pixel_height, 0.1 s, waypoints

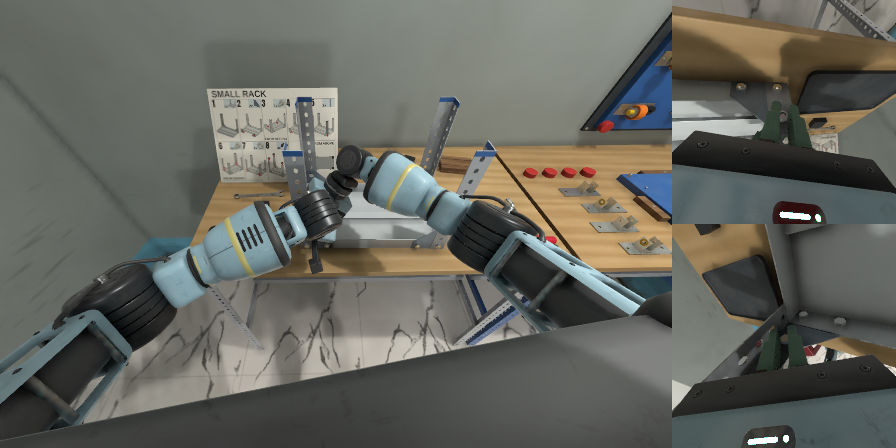R -76 497 431, -58 78 -24, 80 60 0, 12. L -80 501 394, -23 87 44, -97 -26 0, 12. Base. Head -10 49. Camera 577, 0 75 66, 100 0 0

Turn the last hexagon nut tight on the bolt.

R306224081499501501488 L304237075500501494510 B501500500 E499500
